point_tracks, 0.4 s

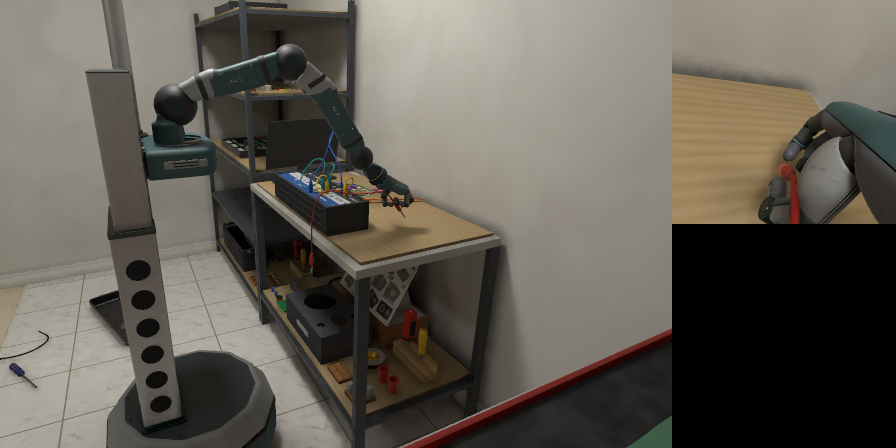R 211 -55 1522, 8 77 64, 98 5 -19, 13, tips 17 27 107, 17 66 107, 7 44 74. Base. Camera 1339, 0 -94 -35
0: (396.4, 178.1, 1.446)
1: (391.4, 206.9, 1.525)
2: (400.9, 207.3, 1.519)
3: (0.017, 0.027, 0.107)
4: (0.017, 0.066, 0.107)
5: (0.007, 0.044, 0.074)
base: (0.000, 0.000, 0.000)

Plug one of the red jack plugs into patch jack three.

0: (396.4, 157.2, 1.391)
1: (387.2, 190.3, 1.457)
2: (397.0, 191.3, 1.454)
5: (0.007, 0.044, 0.075)
base: (0.000, 0.000, 0.001)
